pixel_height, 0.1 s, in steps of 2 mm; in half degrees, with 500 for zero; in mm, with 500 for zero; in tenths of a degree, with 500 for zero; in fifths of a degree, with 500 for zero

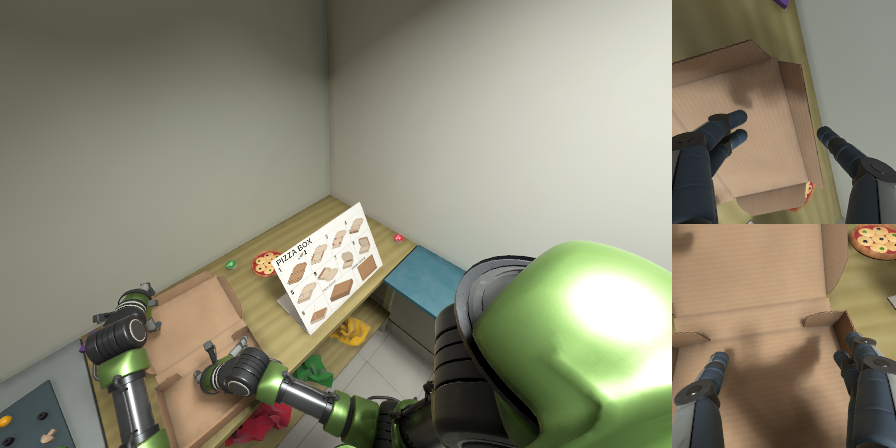R -331 769 278, -37 73 58, 81 -6 58, 124, tips 0 -72 147, 12 74 147, -12 64 150. L -541 665 377, -33 84 44, -25 -52 81, 76, tips 0 45 145, 12 -48 147, -12 -48 146. Base. Head -33 41. Camera 1699, 0 66 75, 100 0 0

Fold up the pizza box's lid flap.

R221357465500500500502t500498499i500500500m500509497 L151307517500500500504t500503500i500500500m500500500 B500500500
